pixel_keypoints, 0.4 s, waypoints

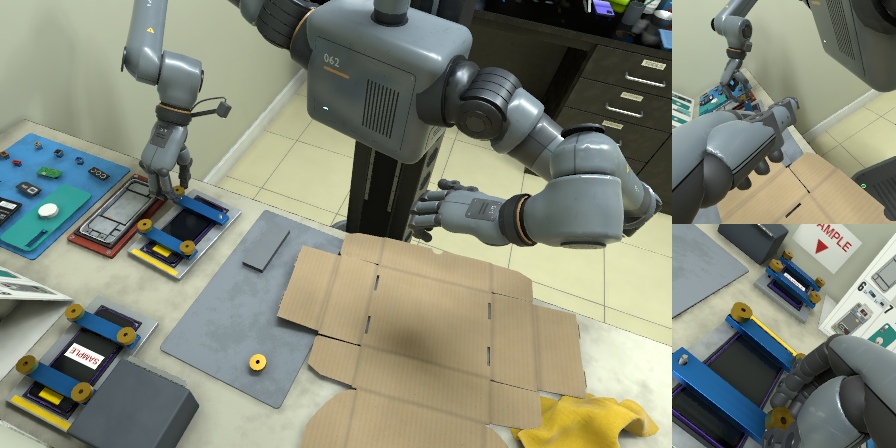R -322 -72 861, -5 63 77, -41 69 -59, 17, tips 17 31 123, 25 64 125, 6 64 125, -14 42 57. L 184 15 666, -3 44 90, 87 45 -19, 0, tips 67 -95 79, 27 -81 105, 6 -85 111, -16 -79 106. Camera 1516, 5 -64 -77

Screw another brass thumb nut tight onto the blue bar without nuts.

R328381508347444502340455512t502523492i499487496m500489495r500500500 L639456500t499500500i500500500m500500500r500500499
